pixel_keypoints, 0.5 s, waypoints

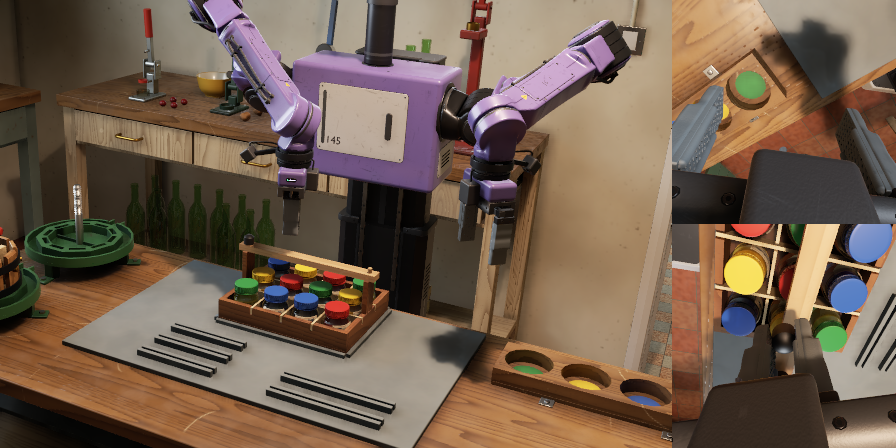R -85 4 1643, -6 93 37, -4 37 -93, 19. L 244 35 1455, -6 93 36, -35 -36 87, 94. Base. Camera 789, 6 -93 -36

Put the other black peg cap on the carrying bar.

R526443463522534458522540468 L652429500 B500500500
